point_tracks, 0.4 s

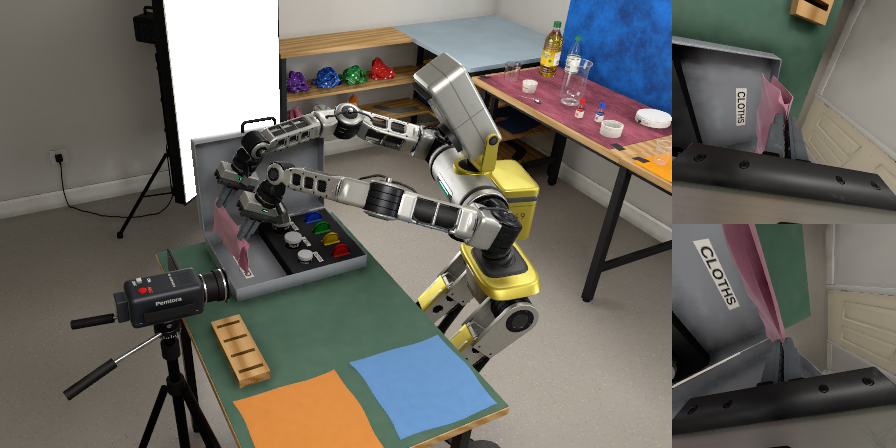R -325 -59 1842, -51 75 42, -78 -20 -59, 3. L -244 30 1708, -52 74 42, -78 -20 -60, 5. Base. Camera 1130, 3 -84 -54
0: (239.8, 169.2, 1.791)
1: (224.4, 203.1, 1.849)
2: (217.3, 201.3, 1.835)
10: (264.1, 200.0, 1.658)
11: (238.6, 233.6, 1.700)
12: (246.6, 235.4, 1.715)
base: (0.000, 0.000, 0.000)

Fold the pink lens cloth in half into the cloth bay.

0: (238.7, 175.6, 1.799)
1: (221.5, 208.7, 1.854)
2: (215.4, 207.0, 1.841)
10: (262.5, 206.4, 1.666)
11: (235.7, 239.5, 1.705)
12: (244.2, 241.6, 1.721)
